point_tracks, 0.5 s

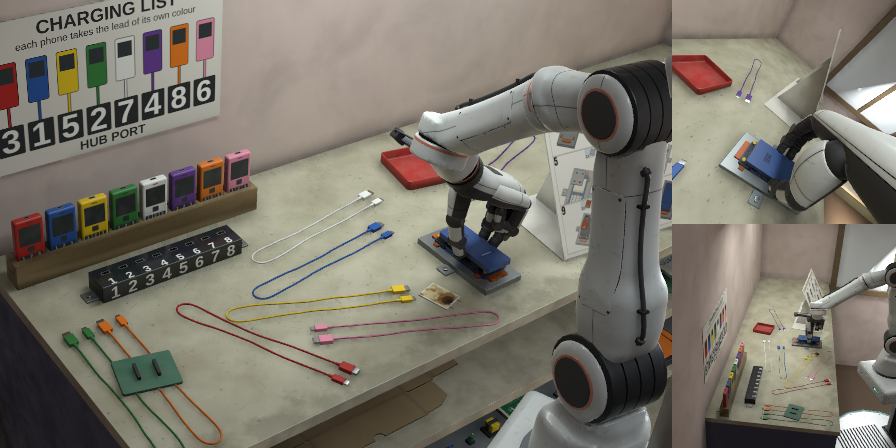R 236 32 1913, -7 81 58, 79 -31 53, 45, tips 22 36 177, 34 103 178, 9 102 177, -14 61 80, -31 59 72. Camera 1139, 8 -82 -57
0: (483.5, 183.1, 1.843)
1: (459.4, 247.8, 1.896)
2: (487.1, 235.6, 1.930)
3: (0.022, 0.036, 0.177)
4: (0.034, 0.103, 0.178)
5: (0.009, 0.102, 0.177)
6: (-0.014, 0.061, 0.080)
7: (-0.031, 0.059, 0.072)

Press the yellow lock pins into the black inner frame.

0: (479.8, 183.0, 1.853)
1: (459.9, 246.1, 1.910)
2: (480.8, 236.2, 1.936)
3: (0.026, 0.076, 0.163)
4: (0.032, 0.083, 0.174)
5: (0.008, 0.084, 0.171)
6: (-0.014, 0.061, 0.079)
